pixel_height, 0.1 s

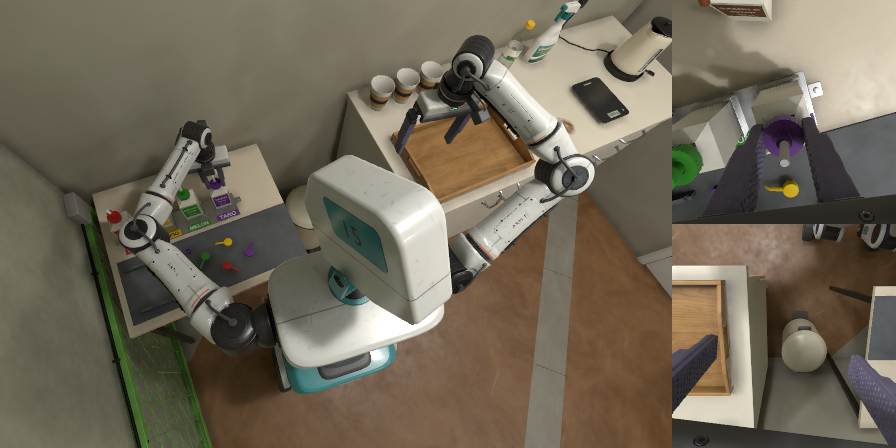R 306 710 534, 0 100 0, -96 0 -29, 128. L -275 1067 580, 0 100 0, 95 0 30, 36. Base. Camera 1231, 11 91 39, 99 -12 0

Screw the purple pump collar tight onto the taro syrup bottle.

L215182163500502500514 B500500500
